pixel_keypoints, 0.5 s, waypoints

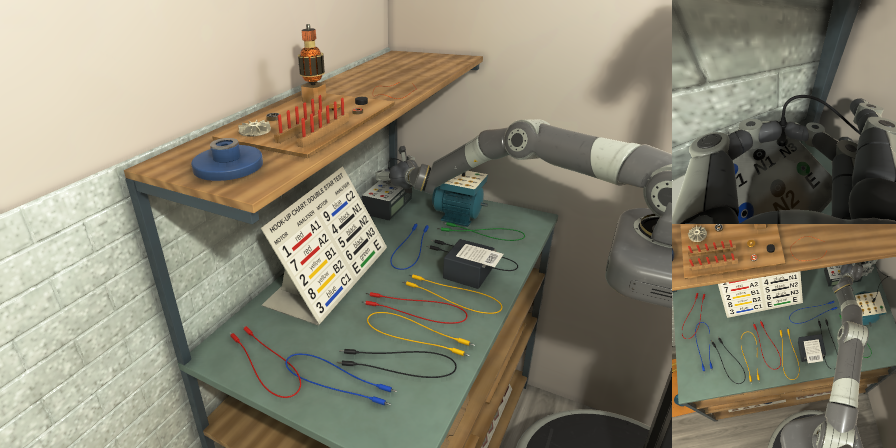R 200 -199 1945, -35 -19 92, 92 -23 31, 3, tips 0 -15 158, 30 95 176, 0 11 161, -30 94 176. Base. Camera 910, -6 -87 -49

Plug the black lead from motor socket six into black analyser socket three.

R567418494548415493556412495t500493499i500514492m500508499r500514493 B500500500
